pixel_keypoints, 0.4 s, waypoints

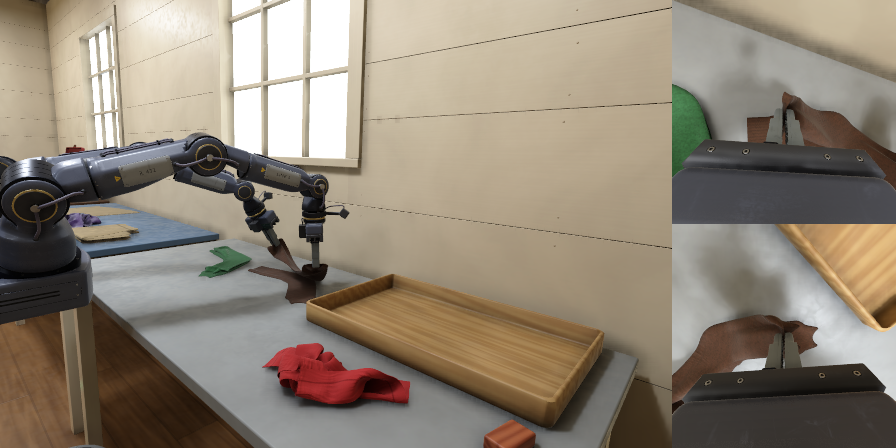R -59 113 1151, 2 98 17, 4 17 -98, 3. L -217 65 1406, 40 81 43, 79 -7 -61, 4. Base. Camera 1208, 3 -99 -17

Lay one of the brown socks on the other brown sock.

R466530491466588494465593487 L414504520431549491424551496 B500500500
